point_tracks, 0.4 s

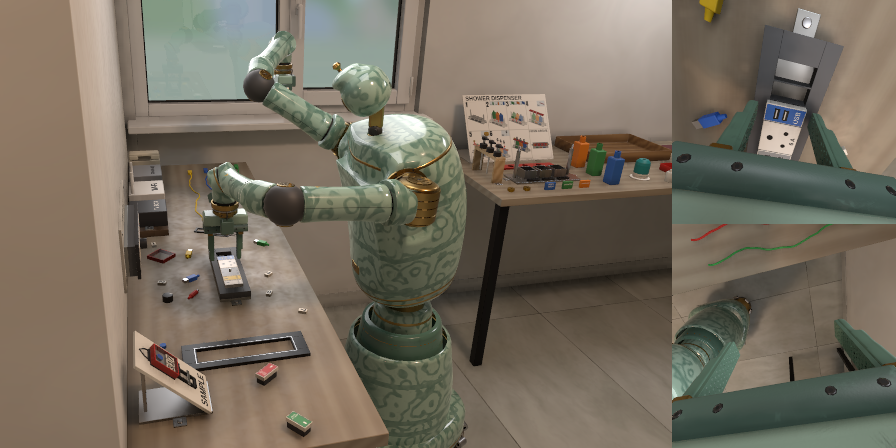R -185 -388 2098, -5 92 40, -29 -40 87, 110. L -292 80 1643, -6 91 40, 95 -6 29, 59. Base. Camera 789, 5 -92 -40
0: (280.7, 72.0, 2.050)
1: (284.5, 112.7, 2.042)
2: (276.1, 103.6, 2.155)
10: (224.1, 211.6, 1.595)
11: (239.4, 252.3, 1.655)
12: (209.4, 254.6, 1.632)
base: (0.000, 0.000, 0.000)

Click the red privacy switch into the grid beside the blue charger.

0: (280.8, 72.0, 2.050)
1: (284.5, 112.7, 2.041)
2: (276.1, 103.6, 2.154)
10: (224.9, 205.9, 1.580)
11: (240.3, 247.1, 1.640)
12: (210.1, 249.5, 1.616)
